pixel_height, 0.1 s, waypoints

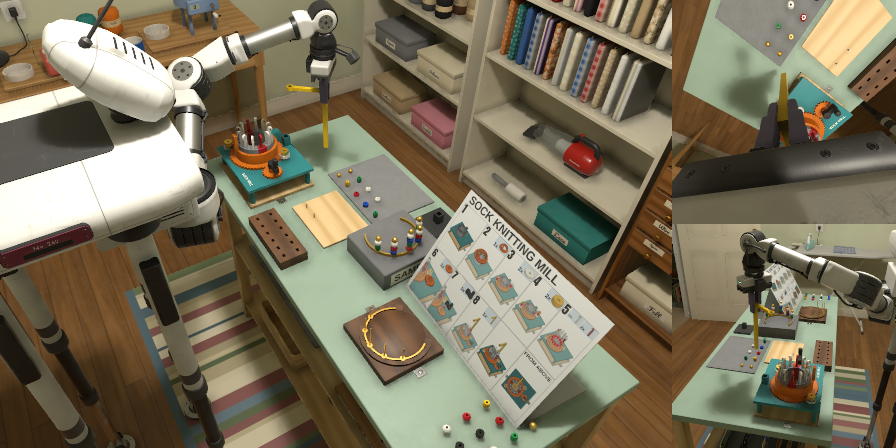R -33 799 1334, 1 100 0, -19 0 -98, 11. Base. Camera 1083, 0 69 72, 100 0 0

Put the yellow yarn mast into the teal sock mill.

R310089290500463501496 B500499500
